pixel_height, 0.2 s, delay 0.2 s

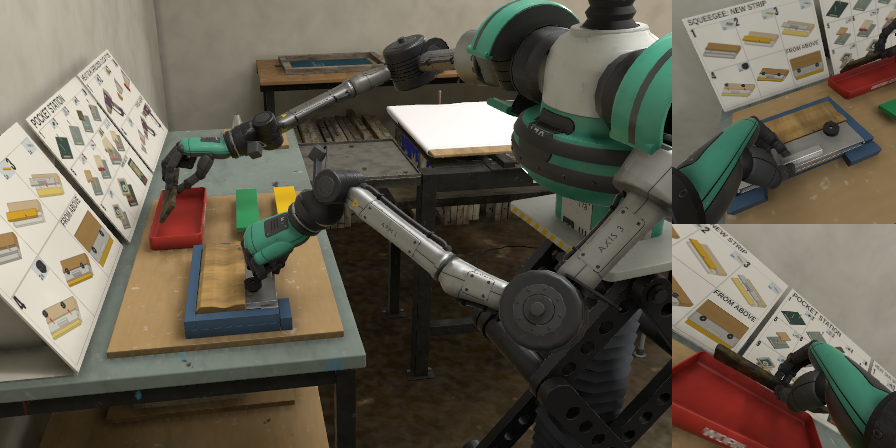R -338 463 1288, -56 82 -9, -82 -57 -11, 5, tips 14 38 124, 23 57 125, 7 58 125, -10 43 56, -22 42 51. L -120 494 967, -8 91 41, 99 2 15, 1, tips 15 -35 125, 16 -57 126, 6 -45 65, -10 -43 57, -21 -41 52. Base. Camera 559, -1 40 92, 100 1 0

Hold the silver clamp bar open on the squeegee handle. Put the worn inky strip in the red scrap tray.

R170195075500500500495t501510497i499493497m500493497r500500500l501500500 L266267065500500500499t502491498i501507498m500500500r500500500l501500500 B500500500
